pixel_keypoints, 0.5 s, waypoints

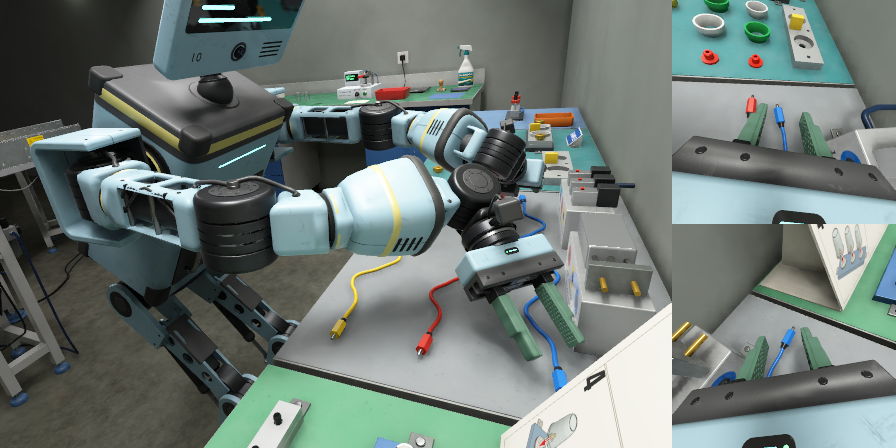R 241 132 455, 29 81 -51, -95 20 -22, 46. L 407 -84 886, 57 20 80, 78 16 -60, 46. Base. Camera 374, -11 -91 -41

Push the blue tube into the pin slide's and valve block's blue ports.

R668580487746709484697734484 L671435532700460529669455528 B500500500
